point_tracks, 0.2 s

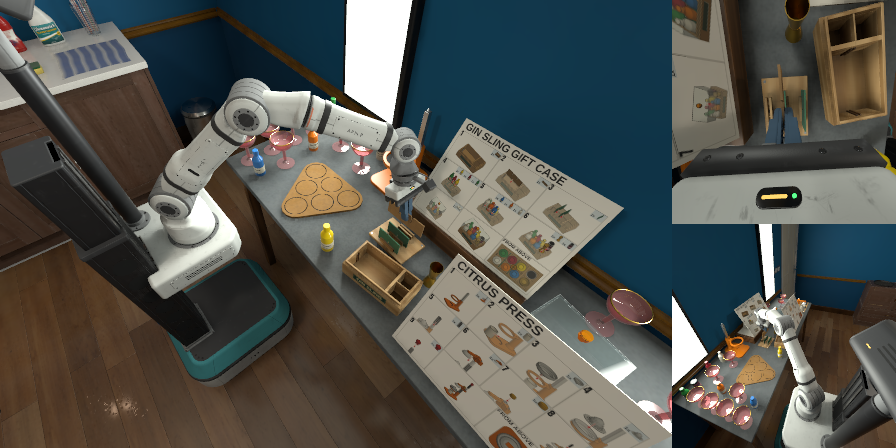R 204 -25 927, 17 75 64, -78 50 -39, 2. Base. Camera 857, 0 -62 -79
0: (404.1, 179.6, 0.851)
1: (408.0, 212.4, 0.932)
2: (402.6, 216.2, 0.923)
base: (0.000, 0.000, 0.000)

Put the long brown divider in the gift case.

0: (394.5, 186.4, 0.820)
1: (399.7, 219.9, 0.900)
2: (394.8, 223.6, 0.891)
